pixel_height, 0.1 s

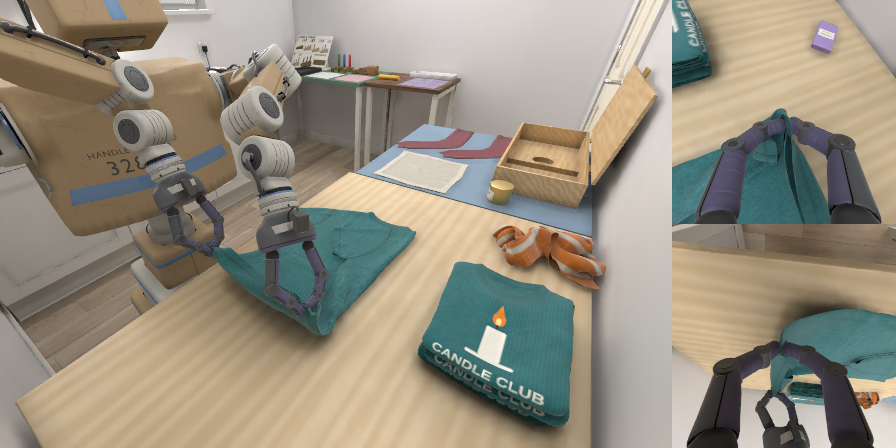R -247 374 465, 37 88 -29, 53 6 85, 0, tips 0 -11 144, 0 6 142. L -52 374 318, 25 78 -57, -84 -12 -52, 0, tips 0 11 144, 0 -5 142. Base. Camera 468, -1 57 82, 100 1 0

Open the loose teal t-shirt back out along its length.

R207254081497502502500t500521488i500472483 L302315081497500503500t500478488i500528483 B500500500
